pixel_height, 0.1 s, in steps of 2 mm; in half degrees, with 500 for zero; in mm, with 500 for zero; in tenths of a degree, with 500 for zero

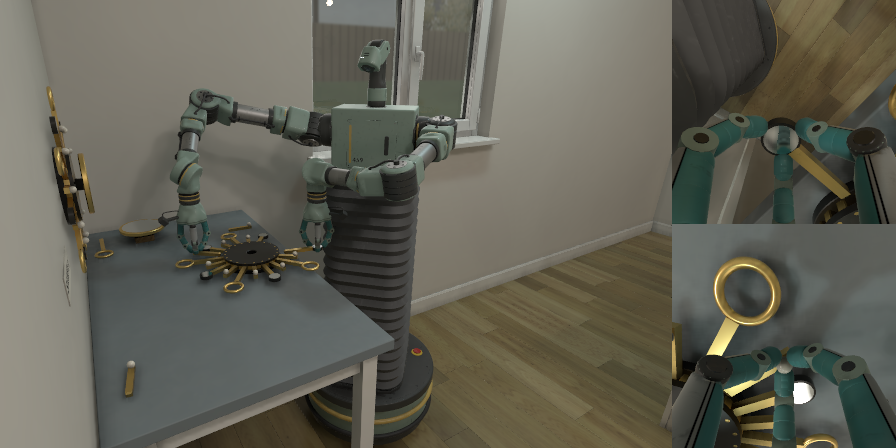R -430 528 1189, 0 100 0, -34 0 94, 9, tips 0 -11 145, 10 6 146, -12 7 146. L -57 535 1238, 0 100 0, 10 0 -99, 30, tips 0 20 146, 21 -13 146, -21 -13 146. Base. Camera 1404, 0 35 94, 100 -1 0

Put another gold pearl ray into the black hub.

R194248438501497499491t499513493i484492490m519490488 L315245435500503500485t500485494i481510491m519511490 B500500500
